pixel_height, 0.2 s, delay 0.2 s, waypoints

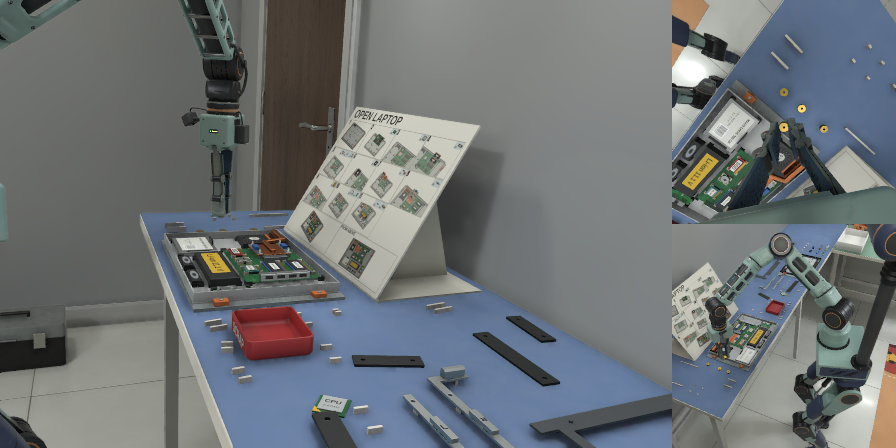R -218 262 1199, 0 100 0, 17 0 98, 14. Base. Camera 329, 2 23 97, 100 -7 0

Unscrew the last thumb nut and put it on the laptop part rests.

R204209039501554500486 B500500500
